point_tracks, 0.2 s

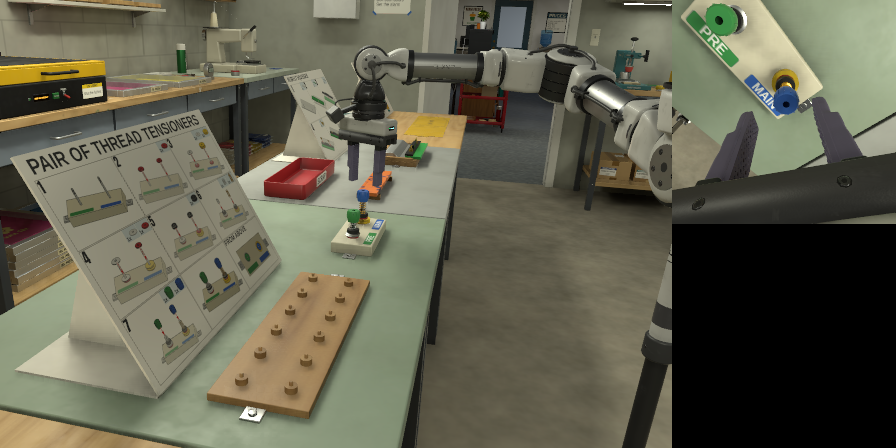R 59 -95 1162, -3 95 32, -77 -23 59, 50. Camera 399, 3 -95 -32
0: (367.3, 116.8, 1.123)
1: (378.2, 179.4, 1.141)
2: (350.7, 173.2, 1.183)

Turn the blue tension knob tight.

0: (377.5, 96.1, 1.107)
1: (388.5, 159.9, 1.125)
2: (360.2, 154.3, 1.166)
